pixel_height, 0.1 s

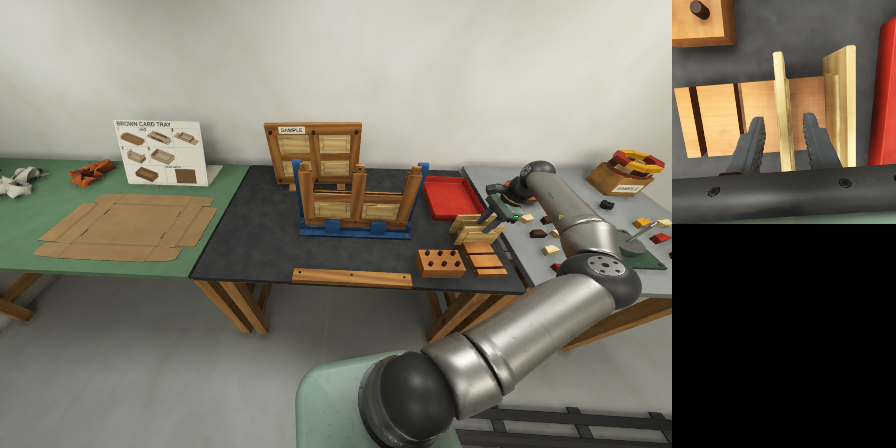R 530 592 545, -22 97 0, -3 0 100, 34. Base. Head -9 47. Camera 706, 0 73 68, 100 0 0

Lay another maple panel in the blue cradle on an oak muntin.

R481227103500500500500 B500500500
